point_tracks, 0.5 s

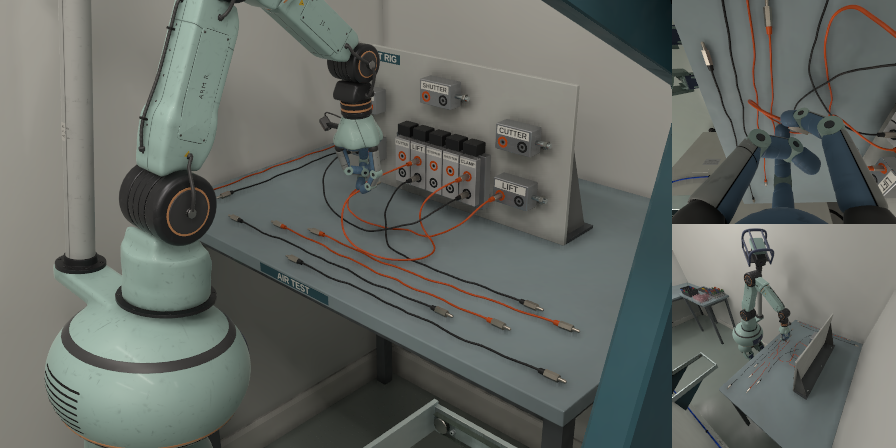R 50 -74 1658, 7 90 43, 96 -17 20, 14, tips 0 28 101, 8 0 143, -8 2 143. Base. Camera 778, -4 -90 -43
0: (356.6, 128.1, 1.607)
1: (352.0, 187.2, 1.655)
2: (368.5, 184.4, 1.661)
3: (0.000, 0.028, 0.101)
4: (0.008, 0.000, 0.143)
5: (-0.008, 0.002, 0.143)
base: (0.000, 0.000, 0.000)

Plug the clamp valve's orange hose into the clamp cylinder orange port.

0: (339.1, 110.5, 1.710)
1: (340.1, 165.9, 1.760)
2: (348.4, 163.4, 1.768)
3: (0.000, 0.028, 0.102)
4: (-0.003, 0.000, 0.137)
5: (0.003, 0.000, 0.136)
